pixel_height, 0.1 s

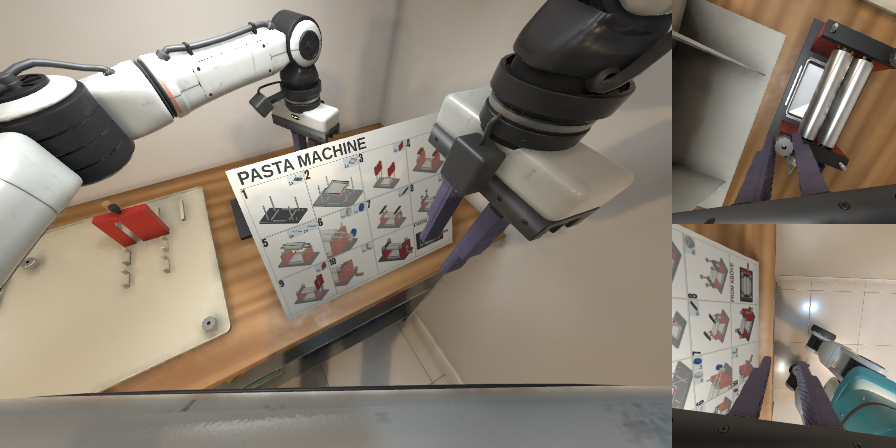R 136 257 158, 0 100 0, 33 0 -94, 37. L -59 369 428, 1 100 0, -83 0 56, 24. Base. Camera 487, 0 80 61, 100 0 0

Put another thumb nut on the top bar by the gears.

R441246230 L310174117500500500515 B500500500
